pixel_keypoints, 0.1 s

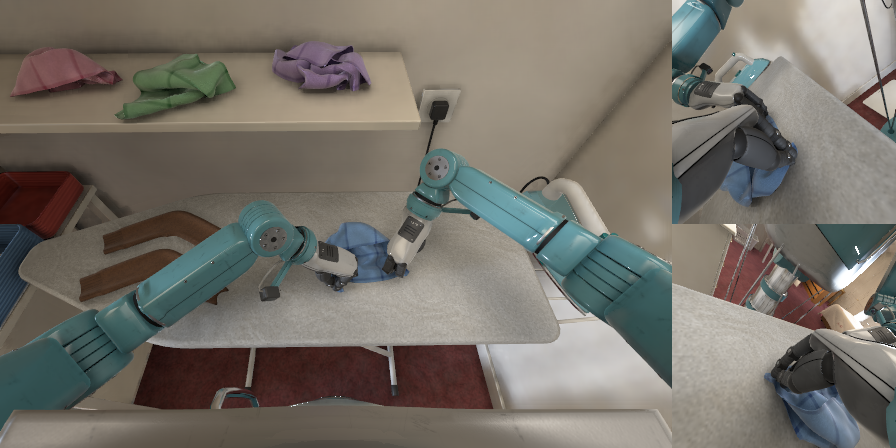R 133 92 627, 0 58 81, -65 62 -45, 0, tips 15 52 121, 24 52 124, 4 48 123. L 1 122 605, 1 57 82, -100 8 -5, 0, tips 13 -42 125, 21 -46 124, 5 -52 125. Base. Head 0 54. Camera 1457, 0 -58 -81

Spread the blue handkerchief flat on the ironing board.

R574518504565558506558571502t505522487i496484492m501494496 L499546507493590505505589505t506467484i497518491m501510495 B500500500
